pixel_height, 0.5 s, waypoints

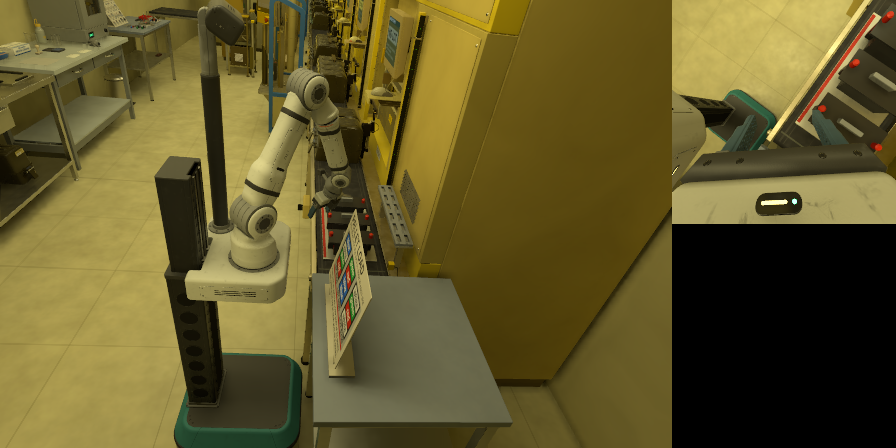R 21 838 1311, -29 91 30, 73 1 68, 80. Base. Camera 1048, 6 56 83, 99 -10 0

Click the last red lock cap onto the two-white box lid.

done
